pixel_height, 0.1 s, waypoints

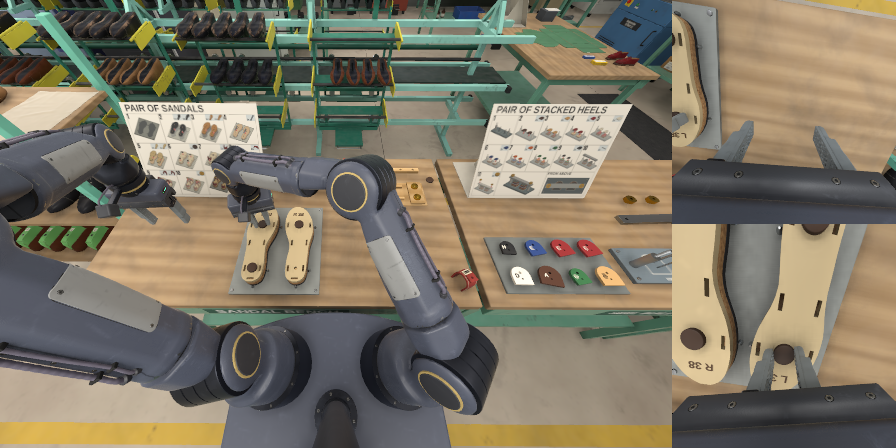R -227 568 388, 1 100 0, -96 1 -27, 25. L -437 479 338, 0 100 0, -100 0 -4, 76. Base. Head 0 56. Camera 626, 0 83 56, 100 0 0

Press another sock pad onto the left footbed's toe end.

R261221058500500500514 L168217147500501500500 B500500500 E499499
